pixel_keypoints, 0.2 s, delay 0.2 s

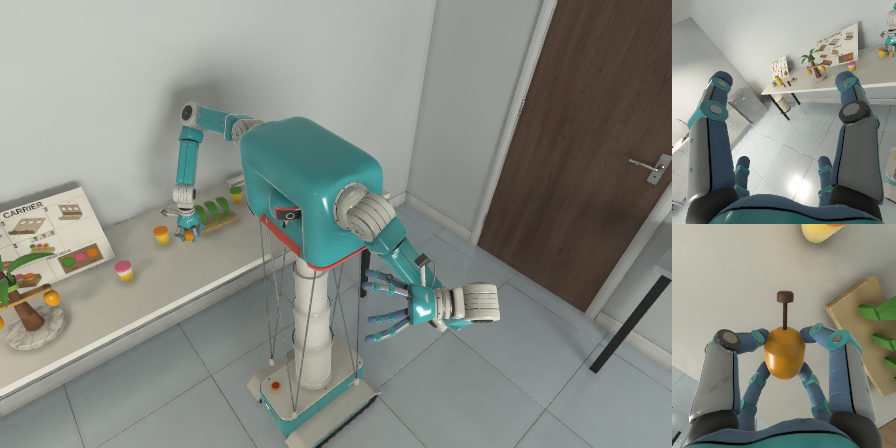R -585 48 1619, -13 75 65, 72 -38 58, 43, tips 0 -29 123, 30 0 123, 0 28 123, -27 0 123. L 70 163 814, -99 4 13, 5 -78 62, 126, tips 0 73 123, 73 0 123, 0 -73 123, -73 0 123. Base. Camera 1163, 2 -77 -64

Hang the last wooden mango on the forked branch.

R356458492342488491354485490t500514494i480500493m500480493r519500493 L593617500 B500500500
